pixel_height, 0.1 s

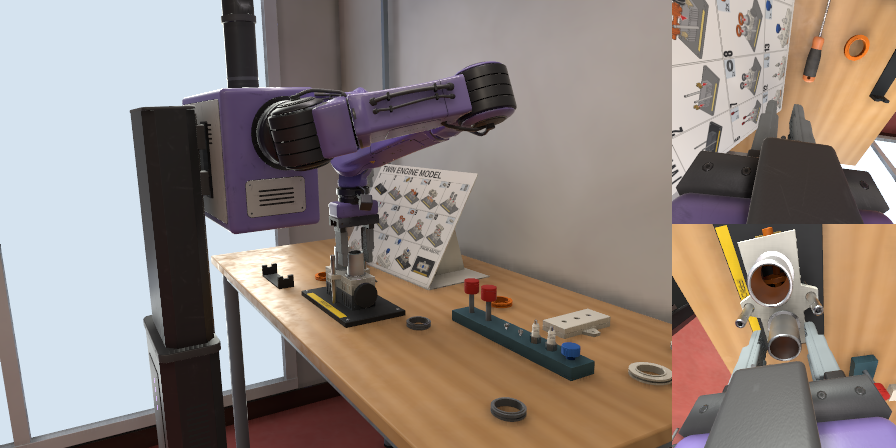R 30 300 1147, 0 100 -1, 90 0 43, 48. L 70 185 1514, 0 100 0, -91 0 -40, 18. Base. Camera 416, -1 19 98, 100 4 0

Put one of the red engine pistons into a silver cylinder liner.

R354255120500500500500 L363182230 B500500500
